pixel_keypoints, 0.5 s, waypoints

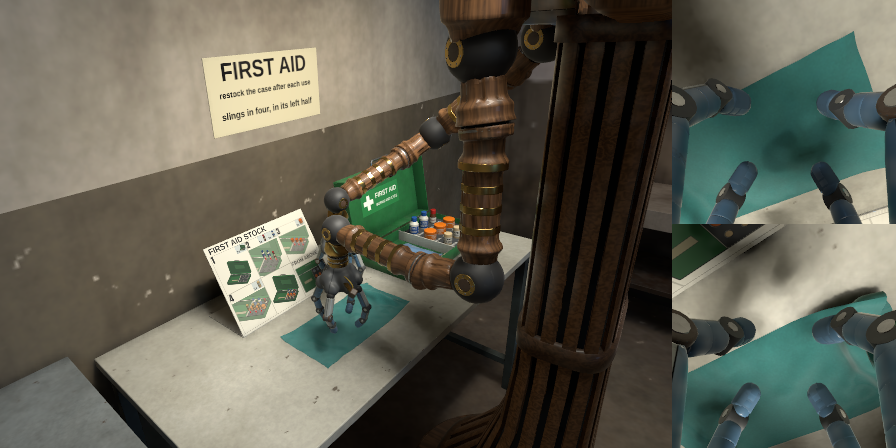R 16 183 1562, 5 92 40, 90 13 -42, 75, tips 0 -47 179, 47 0 179, 0 47 179, -47 0 179. L 16 276 1345, 5 92 39, -43 37 -82, 84, tips 0 52 179, 52 0 179, 0 -52 179, -52 0 179. Base. Camera 1678, -5 -92 -40

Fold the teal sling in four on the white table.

R485558480470606468501604497t500500500i500500500m500500500r500500500 L536587542541654532536624544t500500500i500500500m500500500r500500500 B500500500
